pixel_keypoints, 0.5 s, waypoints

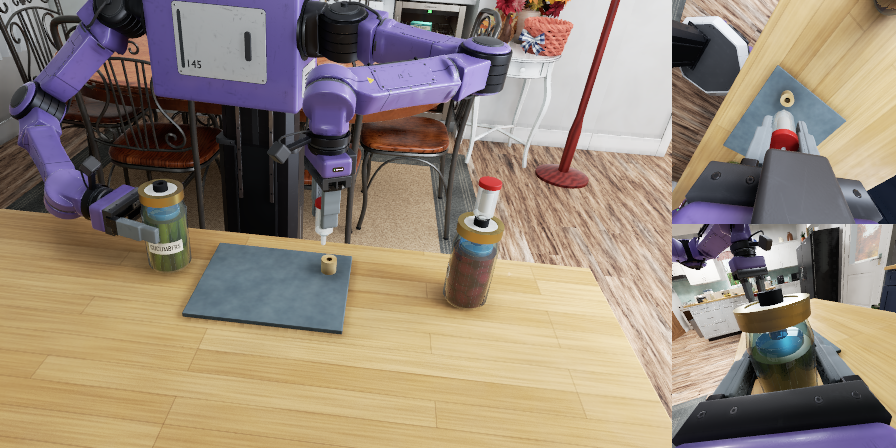R -300 -2 920, 94 25 -22, -32 48 -82, 75. L -19 -16 895, -5 85 52, 36 50 -79, 33. Base. Camera 579, 5 -85 -52

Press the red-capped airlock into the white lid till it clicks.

R274472501343482493318512510 L376294445383410453379394446
